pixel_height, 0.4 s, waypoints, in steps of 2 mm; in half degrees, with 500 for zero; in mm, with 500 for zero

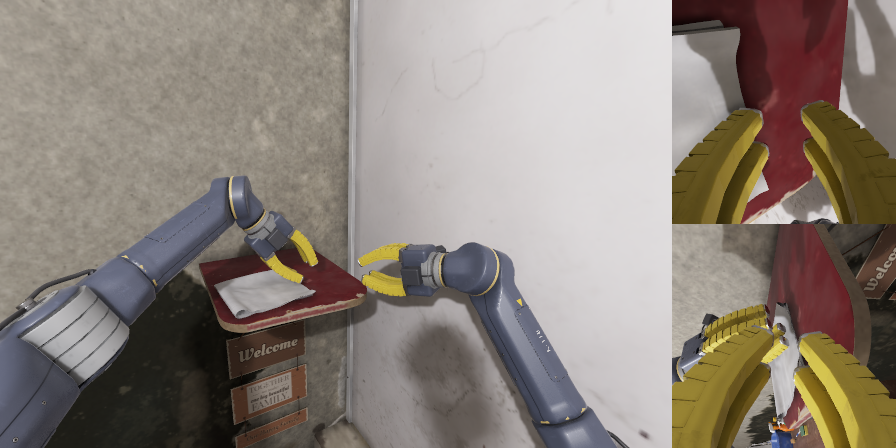R 67 265 673, -77 21 60, 17 98 -13, 18. L -76 288 727, 54 77 35, 64 -64 41, 28. Camera 1536, 0 24 97, 100 0 0

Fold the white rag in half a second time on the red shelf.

R366263640500500501518 L299255643513500509518
